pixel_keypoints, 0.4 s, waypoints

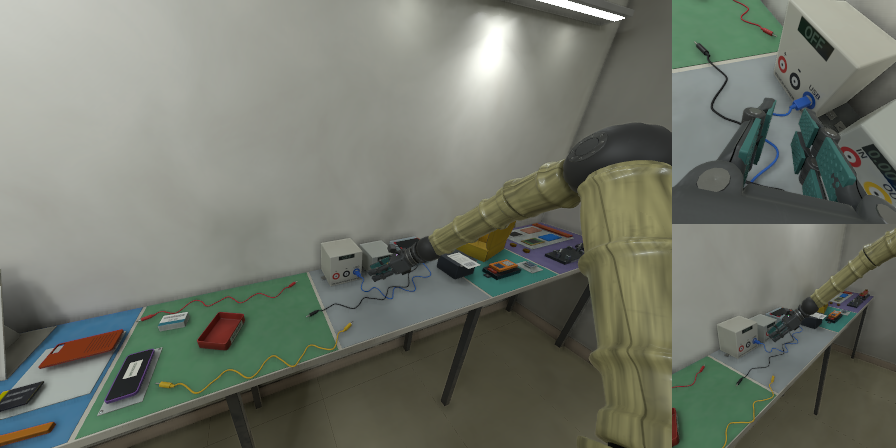R 159 192 898, -72 46 52, 37 -38 85, 31. Camera 638, 0 -92 -40

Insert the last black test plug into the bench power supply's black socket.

R538564499513595450512582457
